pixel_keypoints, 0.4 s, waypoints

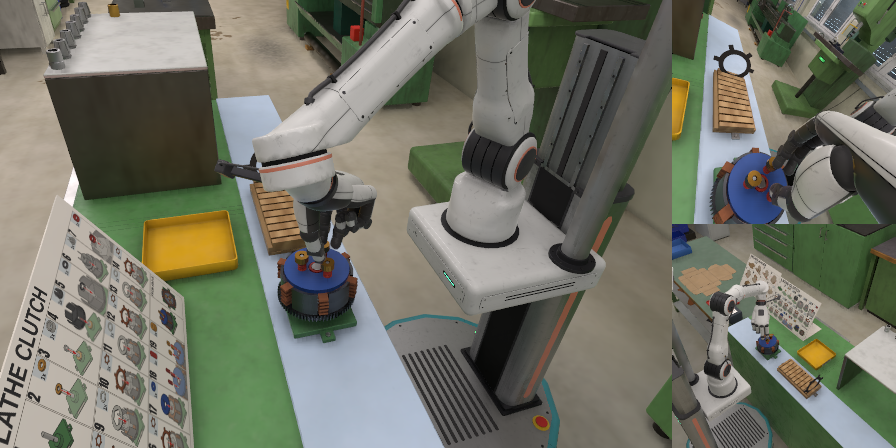R -21 38 813, -1 77 63, 38 -58 72, 23, tips 20 46 176, 34 89 178, 8 91 178, -14 57 88, -30 56 79. Base. Camera 1498, 4 -81 -59

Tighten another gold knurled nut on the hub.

R491438529492532528479509526t501500501i500499500m500497500r499500505l500499504 B500500500
